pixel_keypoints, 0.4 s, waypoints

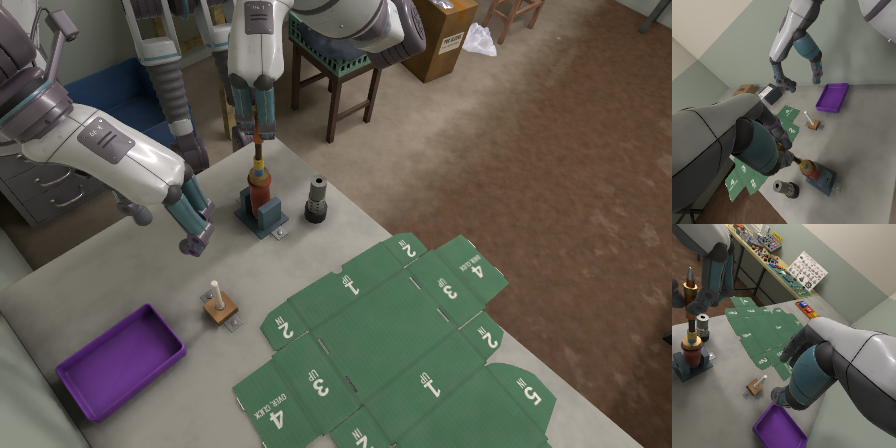R -206 -1 528, -6 57 82, 94 32 -15, 50, tips 21 23 153, 30 93 155, 6 93 154. L -117 -150 626, -10 59 80, -12 -80 58, 4, tips 22 -44 153, 30 -67 154, 6 -71 154. Base. Camera 1491, 11 -55 -83

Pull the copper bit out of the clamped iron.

R317376533319466527370493526t500500500i500500500m500500500 L439197456439314462440328465t501491497i499504499m501504498 B500500500
